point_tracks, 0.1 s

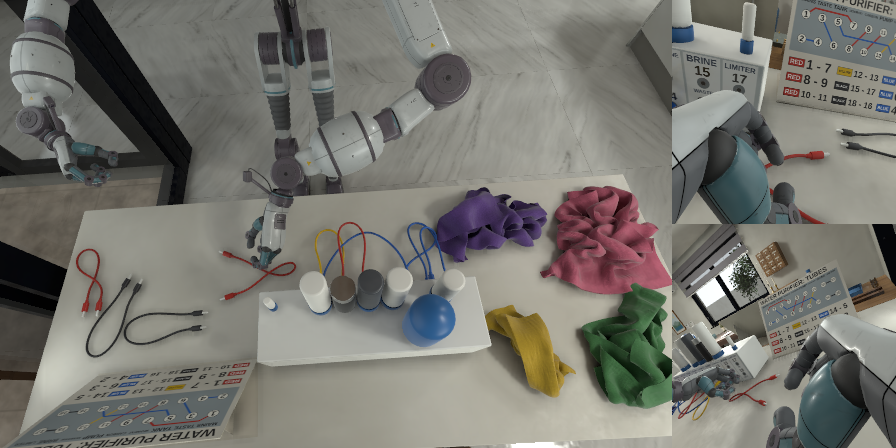R -616 -150 980, 92 21 32, 2 82 -58, 11, tips 24 36 133, 26 81 135, 8 54 93. L -234 83 975, -60 54 59, -34 -84 42, 12, tips 24 -36 134, 26 -81 136, 9 -54 93. Base. Camera 970, -5 -43 -90
0: (63.6, 157.8, 0.941)
1: (116.0, 165.3, 0.989)
2: (112.1, 173.5, 0.971)
3: (0.024, 0.036, 0.133)
4: (0.026, 0.081, 0.135)
5: (0.008, 0.054, 0.093)
10: (272.3, 229.9, 0.904)
11: (249.4, 247.8, 0.981)
12: (252.1, 257.8, 0.968)
13: (0.024, -0.036, 0.134)
14: (0.026, -0.081, 0.136)
15: (0.009, -0.054, 0.093)
base: (0.000, 0.000, 0.000)

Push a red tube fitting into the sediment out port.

0: (63.7, 158.0, 0.942)
1: (116.0, 165.5, 0.989)
2: (112.1, 173.7, 0.971)
3: (0.024, 0.035, 0.133)
4: (0.025, 0.081, 0.136)
10: (271.2, 235.0, 0.902)
11: (248.0, 247.5, 0.985)
12: (248.8, 258.0, 0.972)
13: (0.024, -0.035, 0.133)
14: (0.026, -0.081, 0.135)
